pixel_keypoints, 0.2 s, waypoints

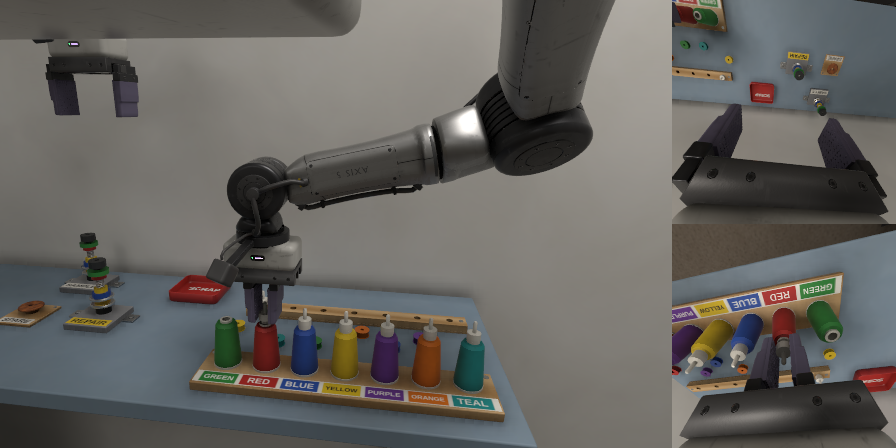R -99 119 577, -2 96 28, -99 -6 11, 17. L -365 -176 629, -2 96 27, -98 -8 19, 94. Base. Camera 378, 2 -96 -27

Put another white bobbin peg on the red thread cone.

R427509504440632505418629504 L250198500 B500500500
